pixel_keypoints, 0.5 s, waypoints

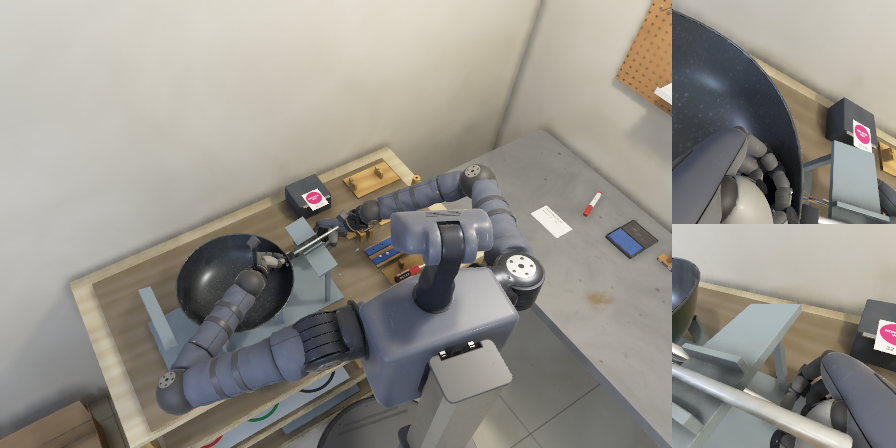R -59 79 1691, -42 85 31, -68 -52 52, 0, tips 18 40 105, 19 54 107, 7 45 63, -11 43 56, -22 42 51. L -154 93 1583, 69 -12 71, 72 17 -67, 0, tips 18 -39 105, 20 -50 106, 7 -46 62, -10 -43 56, -22 -41 51. Base. Camera 1478, 2 -62 -78

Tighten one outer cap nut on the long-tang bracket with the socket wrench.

R496487500482540499478534500t505526480i508472470r501499500l500500500 L412557500448546500443547500t501496498i501504498m500500501r500500500l500499500 B500500500
